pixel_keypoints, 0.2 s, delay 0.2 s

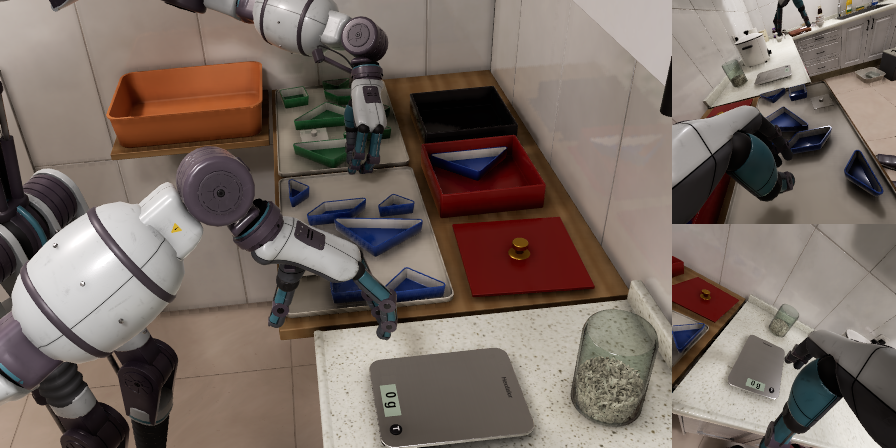R -8 124 968, 6 81 58, 99 1 -12, 119, tips 21 -14 152, 30 130 154, 6 130 155. L 40 -131 1532, -18 84 51, -34 -54 77, 18, tips 21 -39 153, 34 -77 154, 9 -77 154. Base. Camera 864, -6 -81 -58

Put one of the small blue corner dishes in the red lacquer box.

R486530500442636500545640500t500500500i500500500 L491340513479419497487426502t500501500i500500500 B500500500
